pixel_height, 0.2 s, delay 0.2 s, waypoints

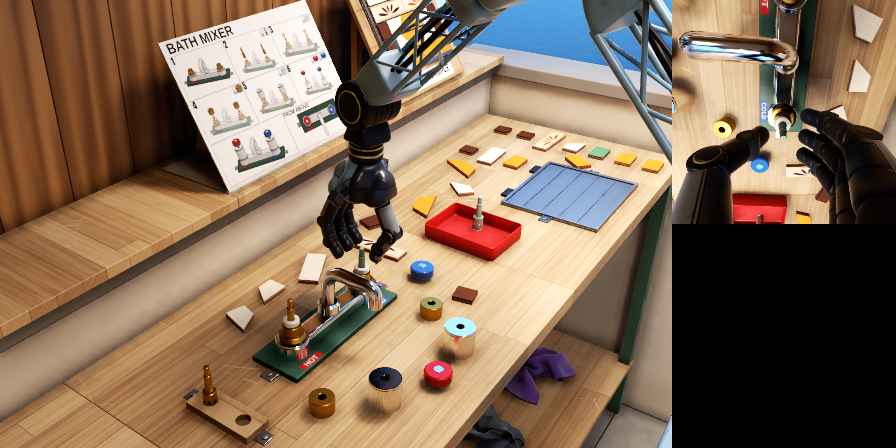R 36 695 1152, -4 100 2, -80 -4 59, 38, tips 0 -32 176, 30 29 178, 0 30 178, -30 30 178. Camera 820, -1 49 87, 100 2 0

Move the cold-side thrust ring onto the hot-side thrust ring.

R361253108501500500498t500502500i500498500m500498500r500498500
